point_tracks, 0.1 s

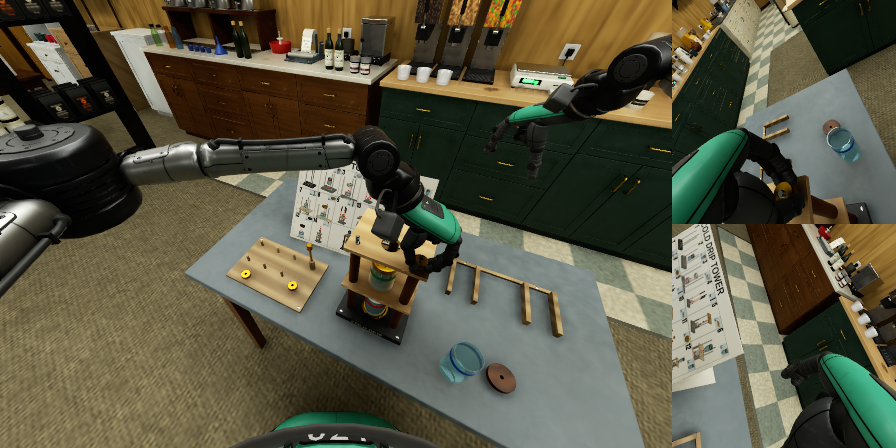R 370 -137 511, 12 67 73, -32 -67 67, 95, tips 15 -9 124, 24 102 126, 6 102 126, -10 40 66, -21 39 60. L 149 67 417, 0 70 71, -99 -8 9, 12, tips 21 -34 124, 23 -58 124, 7 -64 125, -11 -43 56, -22 -42 51. Base. Head 0 43. Camera 1390, 0 -70 -71
0: (537.3, 99.1, 0.424)
1: (533.0, 172.9, 0.473)
2: (489.1, 145.9, 0.550)
3: (0.015, -0.009, 0.124)
4: (0.024, 0.102, 0.126)
5: (0.006, 0.102, 0.126)
6: (-0.010, 0.040, 0.066)
7: (-0.021, 0.039, 0.060)
10: (442.8, 210.9, 0.332)
11: (411.5, 261.0, 0.419)
12: (430.4, 262.8, 0.416)
13: (0.021, -0.034, 0.124)
14: (0.023, -0.058, 0.124)
15: (0.007, -0.064, 0.125)
16: (-0.011, -0.043, 0.056)
17: (-0.022, -0.042, 0.051)
base: (0.000, 0.000, 0.000)
head: (0.002, 0.752)

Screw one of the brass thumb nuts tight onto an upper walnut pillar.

0: (536.2, 99.4, 0.426)
1: (532.2, 172.8, 0.475)
2: (488.5, 146.0, 0.553)
3: (0.015, -0.008, 0.124)
4: (0.024, 0.101, 0.125)
6: (-0.010, 0.041, 0.065)
10: (440.8, 204.2, 0.340)
11: (410.7, 255.3, 0.426)
12: (427.6, 255.8, 0.426)
13: (0.020, -0.034, 0.124)
14: (0.023, -0.059, 0.124)
15: (0.007, -0.065, 0.125)
17: (-0.021, -0.041, 0.052)
head: (-0.001, 0.750)
